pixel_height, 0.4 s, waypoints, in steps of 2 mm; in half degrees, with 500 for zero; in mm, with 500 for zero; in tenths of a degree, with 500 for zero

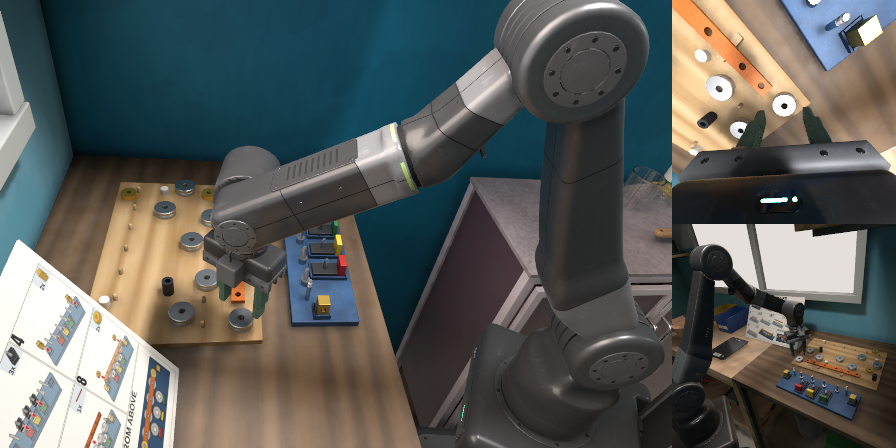R -47 589 487, 0 100 0, 89 0 -45, 51. Base. Camera 1509, 11 64 76, 99 -17 0

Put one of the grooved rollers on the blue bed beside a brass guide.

R240317438 B500500500
